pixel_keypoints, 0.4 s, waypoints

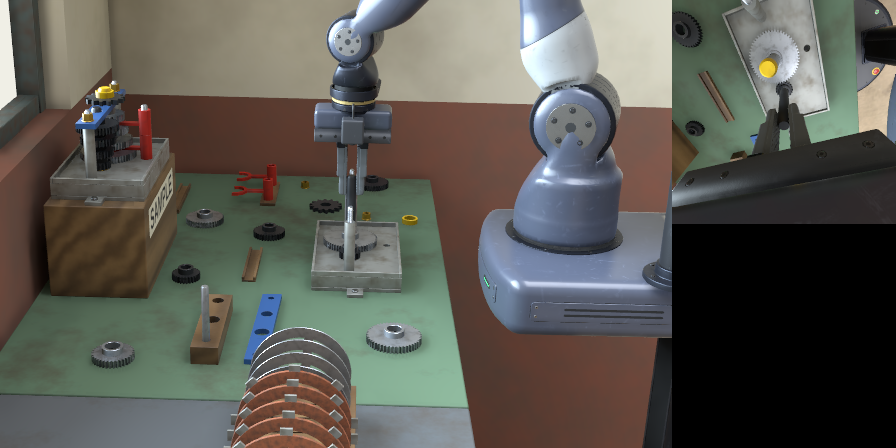R 23 -57 1615, -2 93 36, 100 3 -2, 14. Camera 669, 2 -93 -36

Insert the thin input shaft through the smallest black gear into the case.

R516333502505448502524449502
